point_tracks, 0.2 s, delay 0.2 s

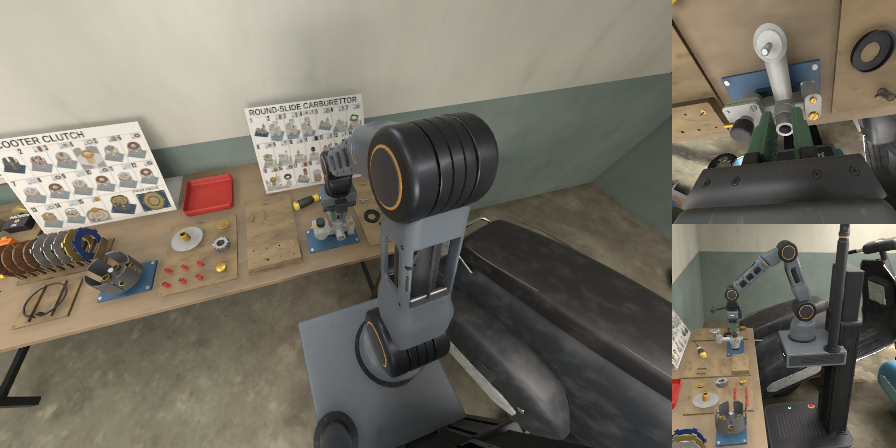R 4 -32 703, 0 60 80, 96 -22 16, 21. Base. Head -17 54. Camera 650, 0 -59 -80
0: (336.5, 183.5, 0.607)
1: (330.0, 213.8, 0.700)
2: (342.8, 211.0, 0.706)
base: (0.000, 0.000, 0.000)
head: (-0.295, 0.935)

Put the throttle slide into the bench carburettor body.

0: (336.5, 186.1, 0.615)
1: (332.0, 215.3, 0.708)
2: (340.7, 213.4, 0.713)
